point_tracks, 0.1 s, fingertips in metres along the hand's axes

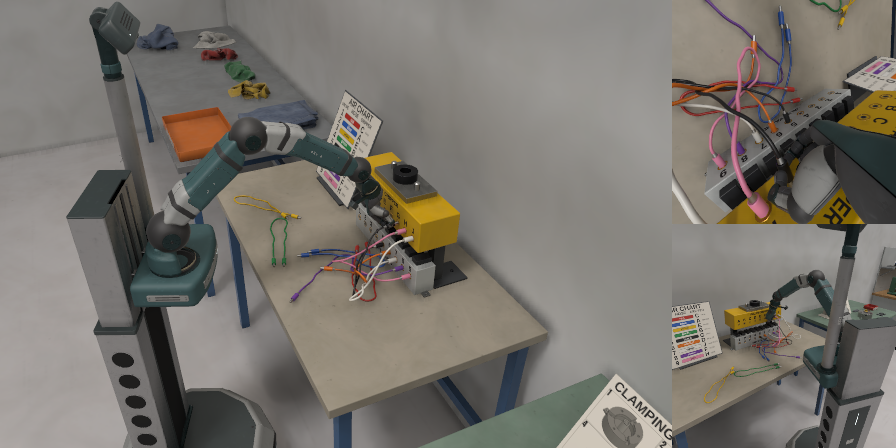R 177 11 1851, 70 71 7, -20 11 97, 2, tips 18 34 106, 18 58 108, 6 45 63. Base. Camera 2060, -1 -83 -56
0: (364.9, 199.3, 1.843)
1: (392.7, 226.3, 1.840)
2: (390.6, 227.0, 1.862)
3 thumb: (0.018, 0.034, 0.106)
4 index: (0.018, 0.058, 0.108)
5 middle: (0.006, 0.045, 0.063)
base: (0.000, 0.000, 0.000)

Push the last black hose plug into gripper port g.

0: (366.4, 198.6, 1.844)
1: (394.1, 225.5, 1.842)
2: (392.2, 226.2, 1.862)
3 thumb: (0.019, 0.044, 0.101)
4 index: (0.021, 0.047, 0.102)
